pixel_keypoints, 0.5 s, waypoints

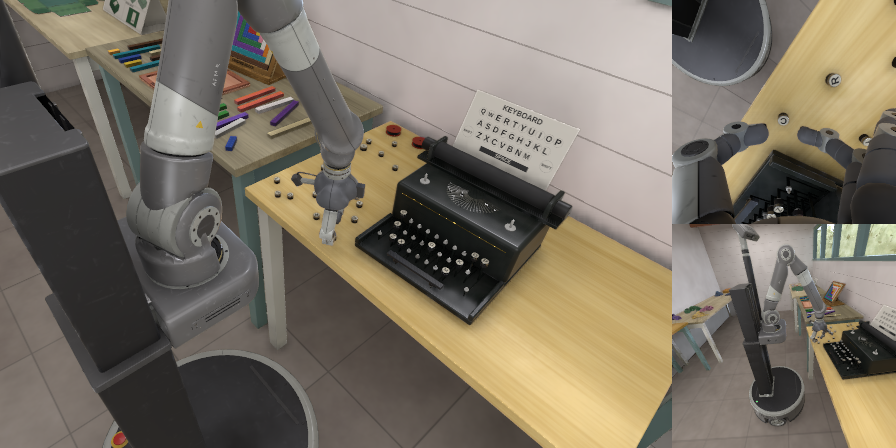R -5 11 1101, -4 71 70, 25 -67 70, 35, tips 0 -31 158, 30 123 158, 0 27 160, -30 124 158. Base. Camera 784, 5 -74 -67

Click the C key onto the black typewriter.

R499451501494516504500496499t500501500i500502498m500500500r500501499 B500500500
